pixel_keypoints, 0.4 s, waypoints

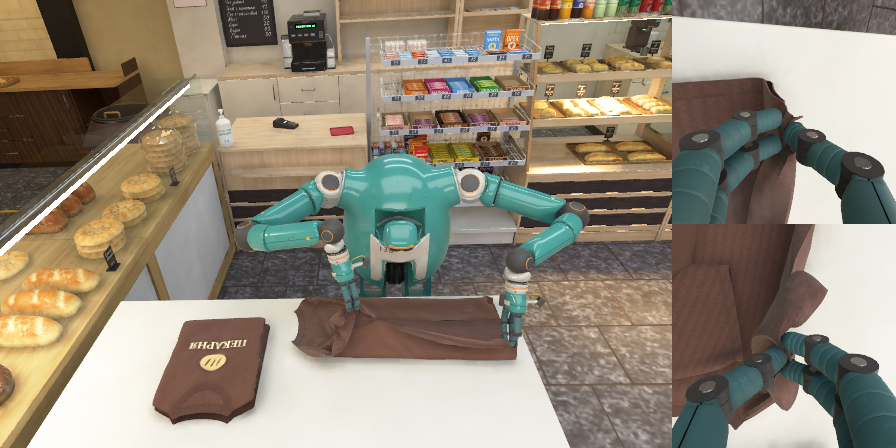R 46 235 1296, 25 92 31, 23 25 -94, 0, tips 0 -6 146, 12 6 148, -12 4 147. L 500 331 1275, -3 98 18, -5 18 -98, 0, tips 0 8 147, 12 -9 147, -12 -8 147. Base. Camera 1910, -5 -84 -54

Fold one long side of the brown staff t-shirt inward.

R501563541513613536514617536t500530480i500475485m500479488 L674606523672669514669665514t500469480i500523488m500523487 B500500500
